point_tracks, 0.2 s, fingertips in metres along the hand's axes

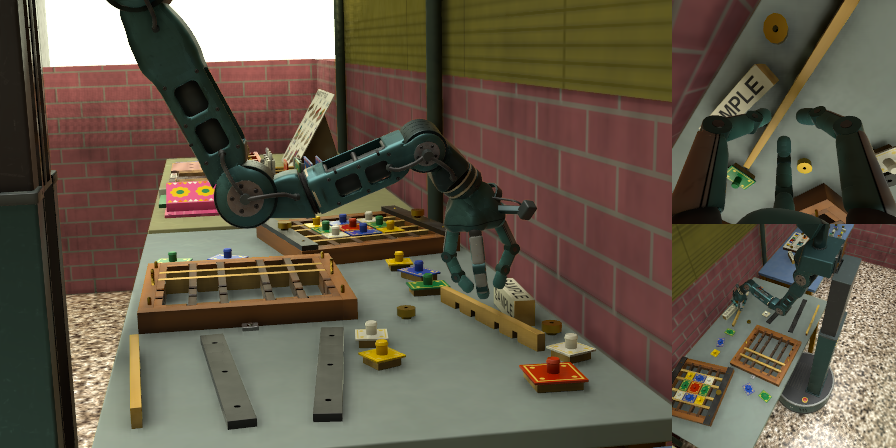R 226 92 1476, 15 96 23, -92 22 -32, 35, tips 0 -26 152, 22 13 152, -23 13 153. Base. Camera 438, -3 -98 -19
0: (472.4, 207.6, 1.448)
1: (497.6, 278.6, 1.484)
2: (466.1, 287.4, 1.467)
3 thumb: (0.000, -0.026, 0.152)
4 index: (0.022, 0.013, 0.152)
5 middle: (-0.023, 0.013, 0.153)
base: (0.000, 0.000, 0.000)

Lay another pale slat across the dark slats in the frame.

0: (470.5, 217.4, 1.450)
1: (495.4, 288.0, 1.487)
2: (464.9, 296.8, 1.470)
3 thumb: (0.000, -0.025, 0.152)
4 index: (0.020, 0.012, 0.152)
5 middle: (-0.020, 0.012, 0.152)
